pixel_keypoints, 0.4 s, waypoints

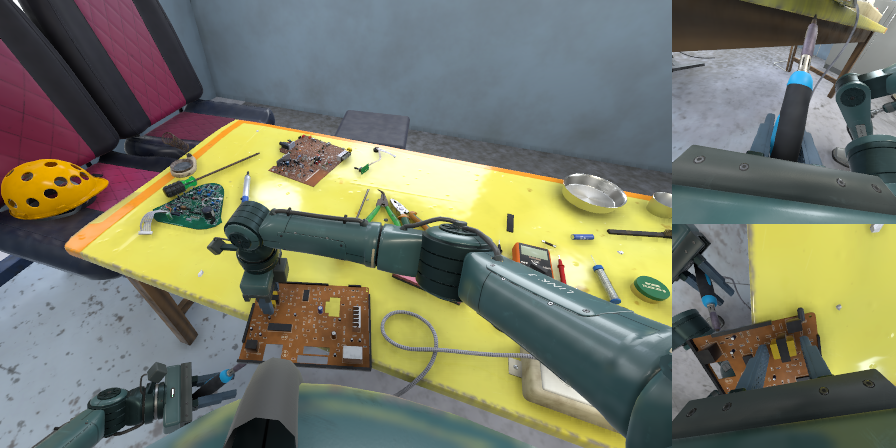R -134 150 620, 0 71 71, 6 -71 71, 44. L -227 344 645, 89 2 46, 33 67 -66, 26. Base. Head -10 45. Camera 1165, 0 -71 -71

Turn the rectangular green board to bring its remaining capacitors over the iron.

R424554505431630504438589504 L329760500393746513393731487 B500500500
